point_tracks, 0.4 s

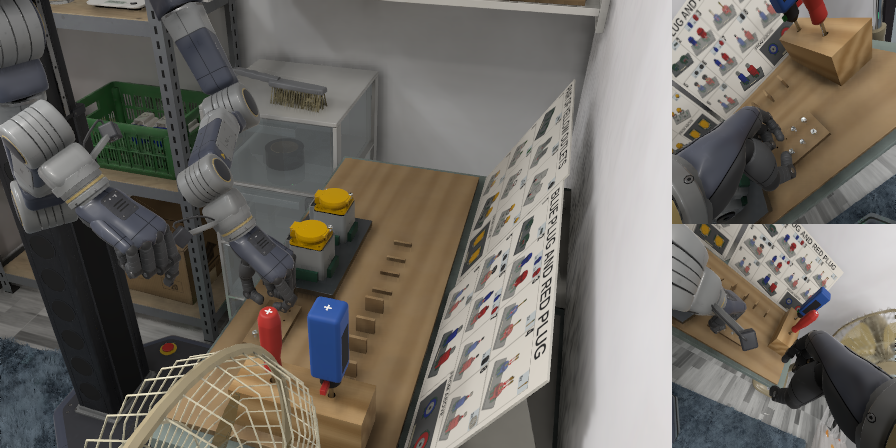R -262 70 892, 1 83 56, 94 17 -28, 26, tips 15 18 124, 15 75 125, 6 43 74, -10 41 66, -21 39 60. L -111 140 1060, 2 83 55, -88 -25 41, 9, tips 18 -30 106, 18 -64 108, 6 -43 74, -10 -41 66, -21 -39 59. Base. Camera 743, -1 -83 -55
0: (133.2, 200.6, 0.825)
1: (135.5, 269.7, 0.898)
2: (163.6, 276.1, 0.885)
3: (0.015, 0.018, 0.124)
4: (0.015, 0.075, 0.125)
5: (0.006, 0.043, 0.074)
6: (-0.010, 0.041, 0.066)
7: (-0.021, 0.039, 0.060)
10: (262.8, 248.2, 0.993)
11: (261.5, 303.5, 1.065)
12: (275.7, 308.8, 1.054)
13: (0.018, -0.030, 0.106)
14: (0.018, -0.064, 0.108)
15: (0.006, -0.043, 0.074)
16: (-0.010, -0.041, 0.066)
17: (-0.021, -0.039, 0.059)
base: (0.000, 0.000, 0.000)

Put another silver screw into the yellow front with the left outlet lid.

0: (133.3, 200.6, 0.825)
1: (135.4, 269.8, 0.898)
2: (163.6, 276.2, 0.885)
10: (263.9, 255.4, 1.003)
11: (261.7, 309.9, 1.075)
12: (275.9, 315.3, 1.063)
17: (-0.022, -0.039, 0.059)
